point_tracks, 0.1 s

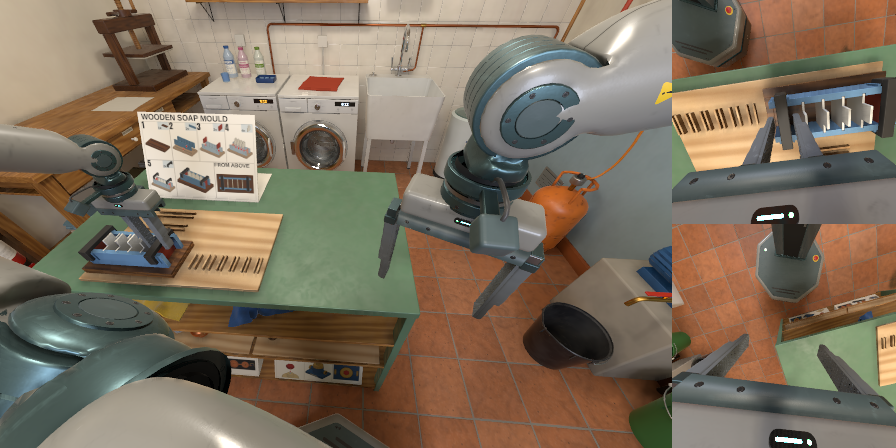R 138 92 363, 0 72 70, -88 -33 34, 128. L -475 51 662, 0 71 70, -100 -5 5, 34. Camera 1438, 0 -71 -70
0: (456.2, 228.6, 0.279)
1: (482.4, 307.7, 0.338)
2: (381.0, 265.8, 0.388)
10: (133.0, 208.3, 0.578)
11: (149.1, 241.4, 0.663)
12: (168.4, 242.4, 0.660)

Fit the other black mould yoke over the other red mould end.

0: (456.4, 228.6, 0.279)
1: (482.5, 307.7, 0.338)
2: (381.1, 265.7, 0.388)
10: (126.7, 200.7, 0.561)
11: (144.0, 235.7, 0.646)
12: (163.8, 236.7, 0.643)
